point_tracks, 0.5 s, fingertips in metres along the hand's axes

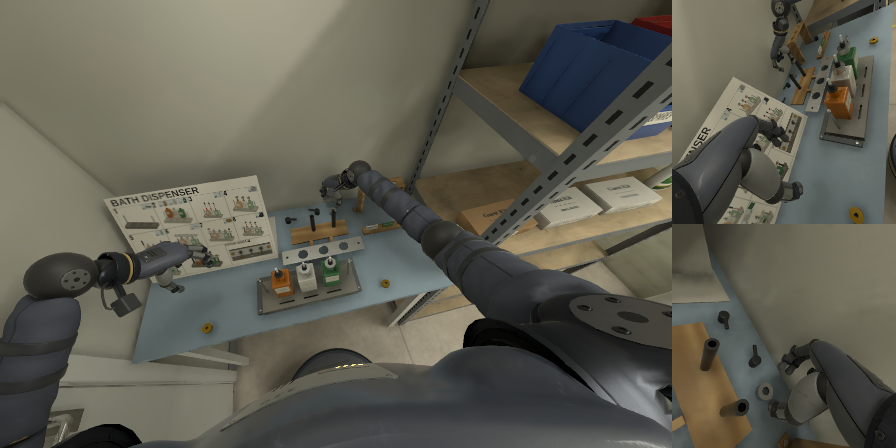R -15 -91 861, -1 58 81, -70 -58 41, 45, tips 15 17 124, 24 77 125, 7 77 125, -10 40 66, -21 39 60. L -351 125 550, 0 57 82, -52 70 -49, 62, tips 15 -8 125, 24 -85 125, 6 -85 125, -10 -40 66, -21 -39 60. Base. Camera 738, 0 -57 -82
0: (330.7, 175.9, 0.763)
1: (336.9, 204.0, 0.847)
2: (325.2, 195.0, 0.874)
3 thumb: (0.015, 0.017, 0.124)
4 index: (0.024, 0.077, 0.125)
5 middle: (0.007, 0.077, 0.125)
6 ring: (-0.010, 0.040, 0.066)
7 little: (-0.021, 0.039, 0.060)
10: (161.0, 250.9, 0.452)
11: (177.8, 287.8, 0.531)
12: (205.5, 260.8, 0.570)
13 thumb: (0.015, -0.008, 0.125)
14 index: (0.024, -0.085, 0.125)
15 middle: (0.006, -0.085, 0.125)
16 ring: (-0.010, -0.040, 0.066)
17 little: (-0.021, -0.039, 0.060)
base: (0.000, 0.000, 0.000)

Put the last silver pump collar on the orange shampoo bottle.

0: (331.1, 182.9, 0.797)
1: (337.0, 209.1, 0.882)
2: (326.0, 200.0, 0.909)
3 thumb: (0.015, 0.018, 0.124)
5 middle: (0.007, 0.076, 0.125)
6 ring: (-0.010, 0.040, 0.065)
10: (160.8, 251.0, 0.452)
11: (177.7, 287.9, 0.530)
12: (205.3, 260.9, 0.570)
13 thumb: (0.015, -0.009, 0.125)
14 index: (0.024, -0.086, 0.125)
